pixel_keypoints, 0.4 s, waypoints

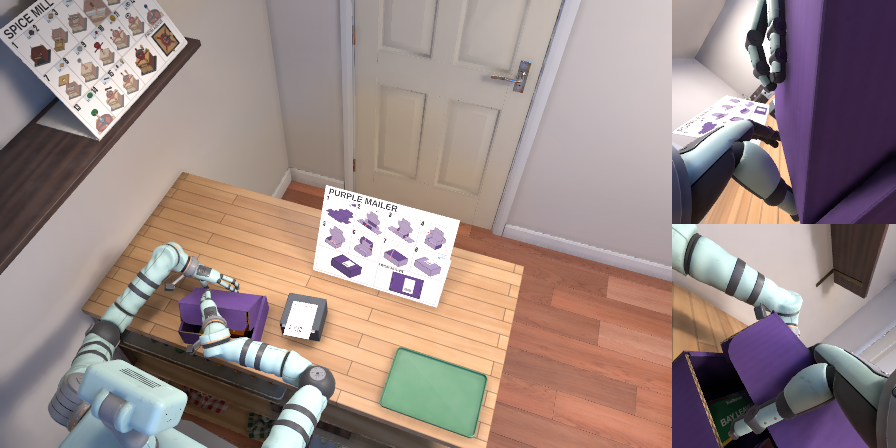R -367 256 1634, -11 21 97, -27 -95 18, 81, tips 31 -13 101, 18 91 103, 3 95 106. L -357 208 1748, 29 62 73, -95 7 31, 81, tips 13 10 103, 18 -90 104, 4 -90 105. Base. Camera 2446, -3 -62 -79

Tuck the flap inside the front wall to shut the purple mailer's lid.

R370625500377648501371609499t493521506i500491503m500493500 L368565500373598499399597501t500499500i501500500m500500500 B500500500
